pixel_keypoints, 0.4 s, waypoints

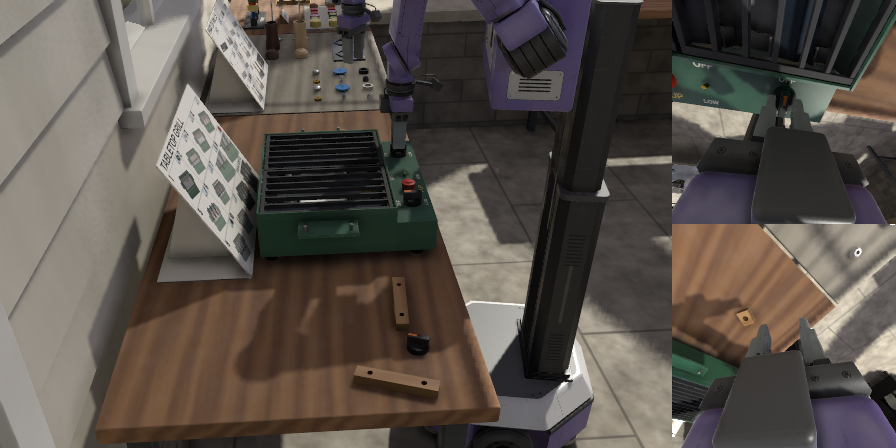R 51 -482 1914, 2 85 53, 59 -44 68, 42. L 149 -200 1594, 1 84 54, -5 -54 84, 24. Base. Camera 814, -2 -84 -53

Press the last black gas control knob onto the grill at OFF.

R516187500 L561298440561367445563380439 B500500500
